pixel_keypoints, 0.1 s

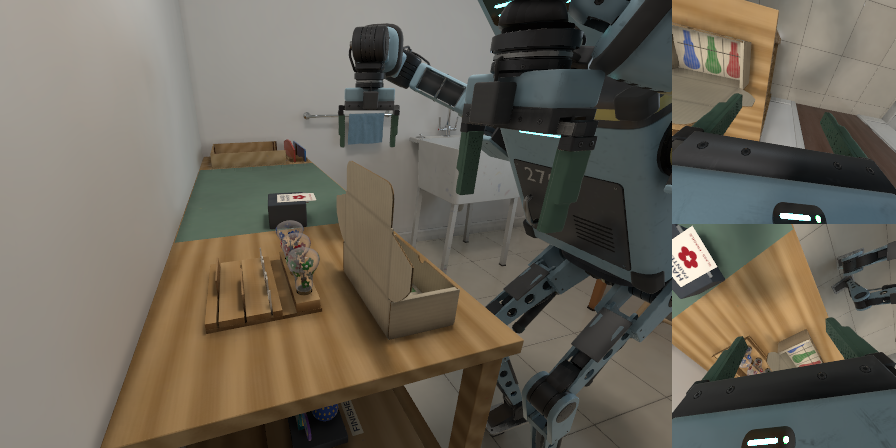R 76 -199 789, 0 92 38, 100 -1 1, 110. L 176 -26 344, 0 93 38, 28 36 -89, 110. Base. Camera 375, 0 -93 -38

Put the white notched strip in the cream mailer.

R532296499504377499557376499 L688276498718495499626439499 B547480561
